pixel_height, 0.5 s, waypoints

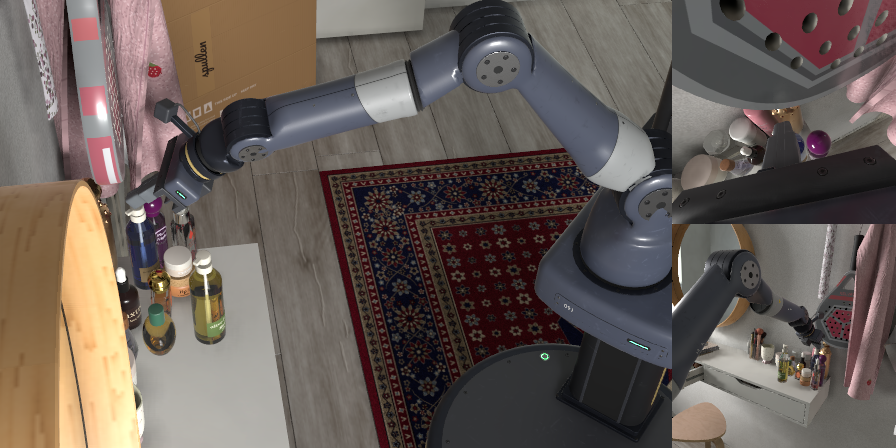R -265 1133 1158, -76 65 7, 9 0 100, 0. Camera 1309, 1 71 70, 100 -2 0

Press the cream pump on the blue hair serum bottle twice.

R134194181500500495501
